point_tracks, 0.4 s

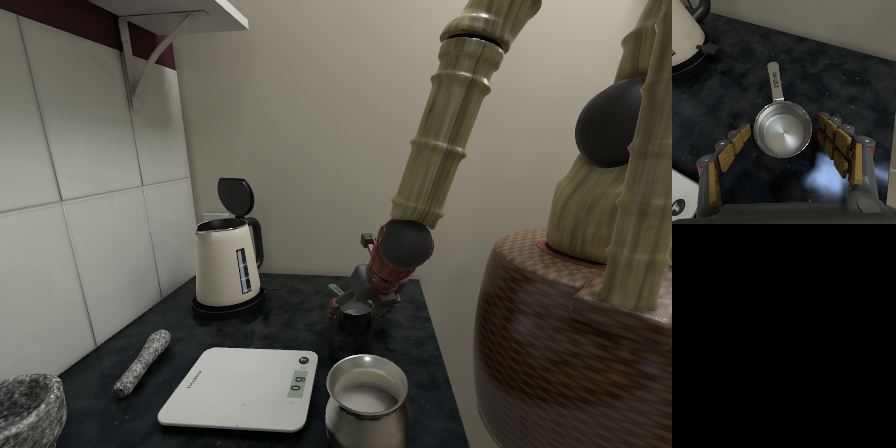R 45 194 694, -22 60 77, 94 -9 34, 106. Camera 400, -1 -97 -25
0: (372.1, 286.5, 0.601)
1: (328.6, 315.6, 0.673)
2: (380.5, 305.1, 0.715)

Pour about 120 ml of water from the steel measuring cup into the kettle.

0: (372.1, 286.5, 0.601)
1: (336.6, 314.0, 0.679)
2: (373.4, 306.5, 0.709)
